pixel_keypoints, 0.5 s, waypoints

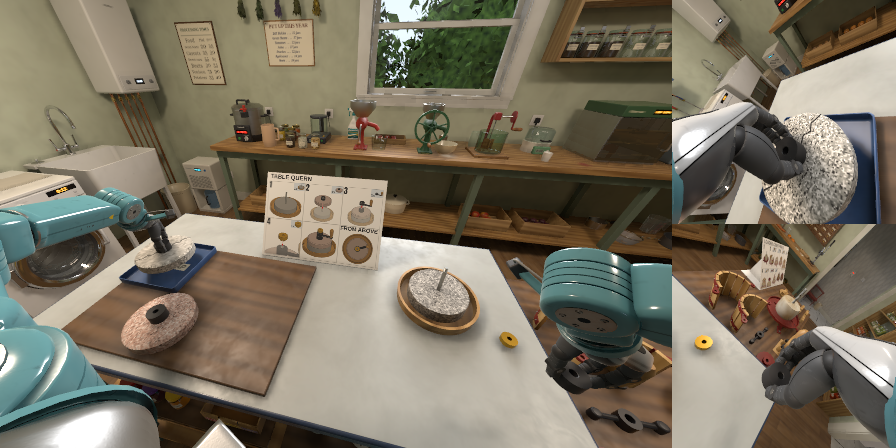R 365 229 347, 0 83 56, 99 6 -9, 33, tips 16 22 124, 24 70 125, 6 71 125. L -549 65 713, 0 83 56, 55 47 -69, 32, tips 16 -22 124, 24 -70 125, 5 -69 125. Base. Head 32 34. Camera 562, 0 -83 -56

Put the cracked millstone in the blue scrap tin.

R793654494723719493749723497t503532489i498483495m500484494 L310487509328539516327530502t504458482i497523493m500520491 B500500500
